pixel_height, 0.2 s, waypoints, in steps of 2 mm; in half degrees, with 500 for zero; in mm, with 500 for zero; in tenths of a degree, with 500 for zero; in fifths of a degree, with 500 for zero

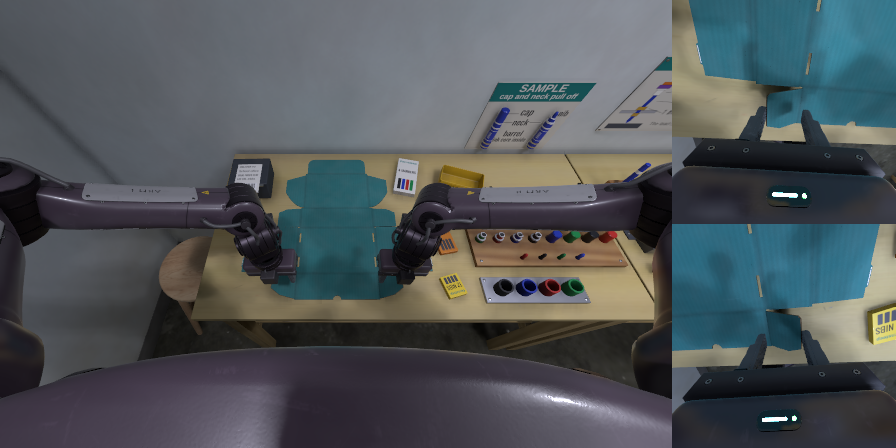R 147 670 253, -5 100 0, 100 5 0, 51. L -141 671 254, 5 100 0, 100 -5 0, 51. Base. Head 0 58. Camera 1526, 0 85 53, 100 0 0

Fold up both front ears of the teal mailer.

R398281415500500509499 L275280415500500491499 B500500500 E502499
